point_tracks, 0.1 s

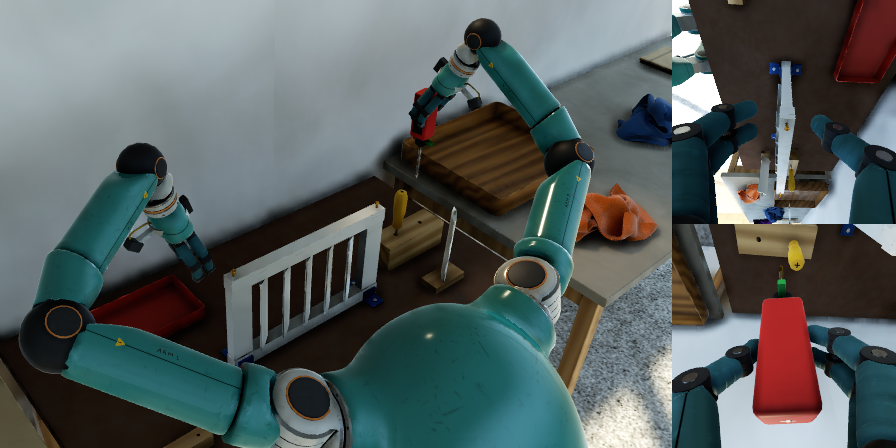R 200 -242 1648, -38 54 75, -66 41 -63, 36, tips 0 -26 145, 12 27 146, -12 27 146. L -253 65 1299, 17 65 74, -66 -49 57, 48, tips 0 33 146, 12 -32 146, -12 -32 146. Base. Camera 1935, 6 -80 -60
0: (452.7, 75.9, 1.558)
1: (432.9, 109.3, 1.666)
2: (418.2, 117.3, 1.631)
3: (0.000, -0.026, 0.145)
4: (0.012, 0.027, 0.146)
5: (-0.012, 0.027, 0.146)
10: (166.2, 215.2, 1.209)
11: (179.0, 250.4, 1.318)
12: (200.4, 270.7, 1.279)
13: (0.000, 0.033, 0.146)
14: (0.012, -0.032, 0.146)
15: (-0.012, -0.032, 0.146)
base: (0.000, 0.000, 0.000)

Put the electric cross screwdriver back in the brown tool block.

0: (455.3, 91.8, 1.600)
1: (435.5, 124.1, 1.705)
2: (423.9, 129.5, 1.681)
3: (0.000, 0.002, 0.133)
4: (0.012, 0.004, 0.139)
5: (-0.012, 0.004, 0.139)
10: (190.6, 210.7, 1.244)
11: (198.9, 246.9, 1.351)
12: (219.9, 266.8, 1.312)
